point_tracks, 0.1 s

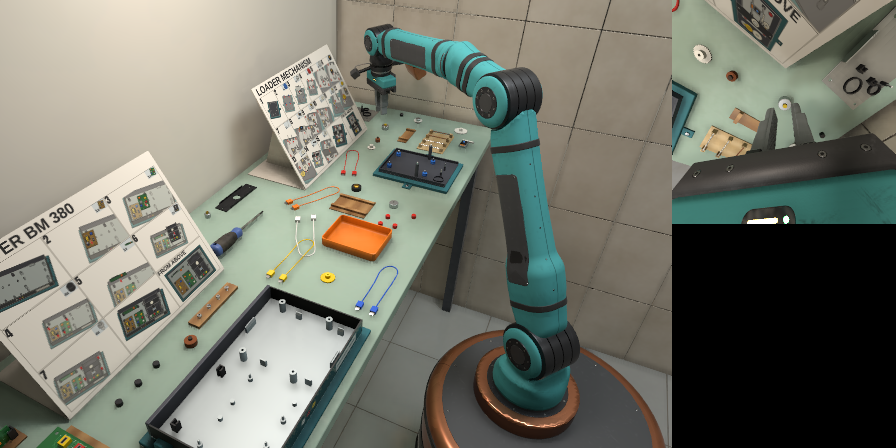R 149 -376 1678, 6 79 62, -43 -54 73, 21. Base. Camera 1613, 0 -81 -59
0: (380.0, 72.6, 1.605)
1: (383.5, 110.4, 1.663)
2: (377.3, 105.7, 1.693)
base: (0.000, 0.000, 0.000)

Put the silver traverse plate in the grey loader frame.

0: (376.1, 67.0, 1.641)
1: (376.1, 104.9, 1.696)
2: (375.2, 99.9, 1.729)
